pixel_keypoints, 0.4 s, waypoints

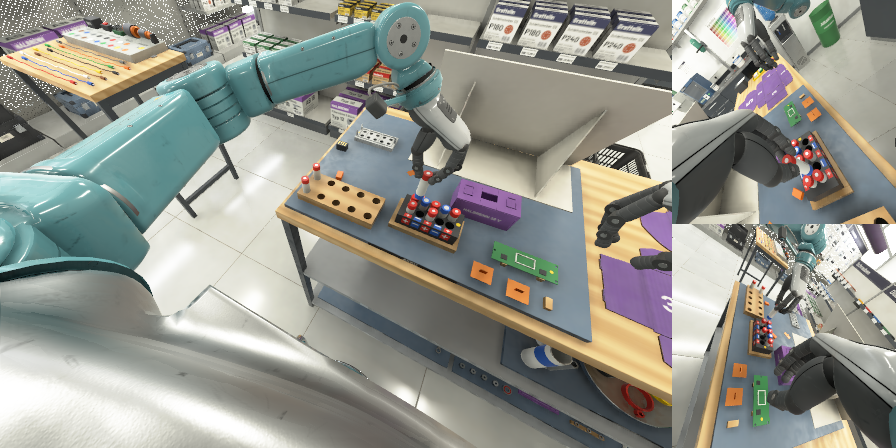R 375 32 305, 0 57 82, -45 -73 51, 22, tips 15 28 124, 24 66 126, 7 65 125. L 174 -93 444, -1 58 82, -94 -29 19, 11, tips 15 -32 125, 24 -56 125, 6 -59 126. Base. Camera 478, 0 -57 -82

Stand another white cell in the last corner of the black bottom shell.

R893435499805553503773518496t500499500i500500500m500500500 L668368463624450472635456473t501489497i499506498m500505497 B500500500
